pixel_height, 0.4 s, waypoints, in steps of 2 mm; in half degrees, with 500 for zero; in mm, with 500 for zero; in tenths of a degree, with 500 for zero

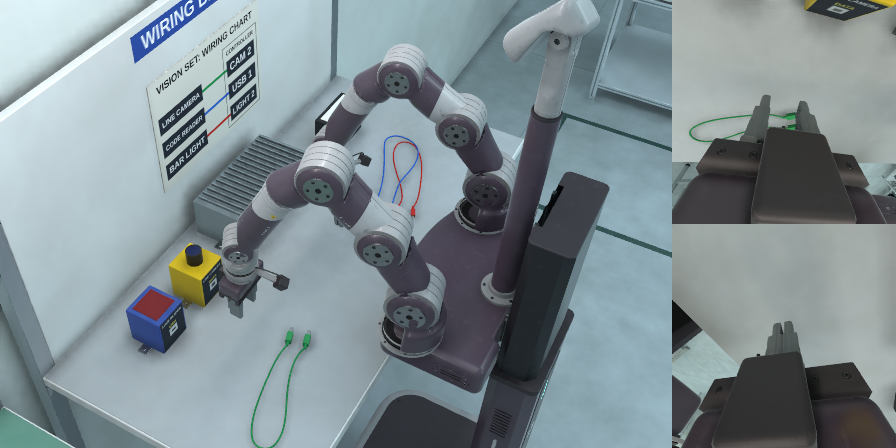R 43 1404 1410, 15 98 -13, -71 19 68, 3. L -169 1363 1111, -4 99 14, 49 -10 86, 38. Base. Camera 2312, 1 71 70, 100 -2 0

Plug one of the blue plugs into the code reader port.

R323229452478560487497 L259289474525498494500 B500500500
